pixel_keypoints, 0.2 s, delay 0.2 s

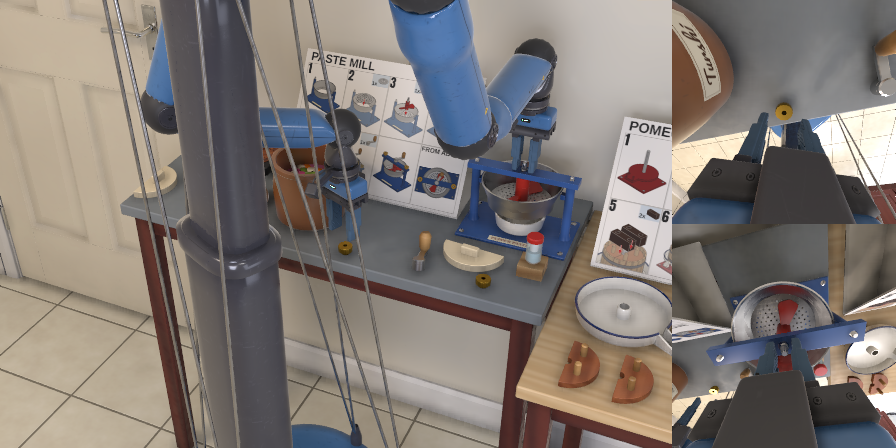R 376 -121 1806, 3 83 56, 89 23 -39, 23. L 16 8 1815, 3 83 56, 65 41 -64, 44. Base. Camera 1087, -3 -83 -56

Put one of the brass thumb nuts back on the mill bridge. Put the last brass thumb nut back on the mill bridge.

R692326500675404501699412499 L505428500 B500500500
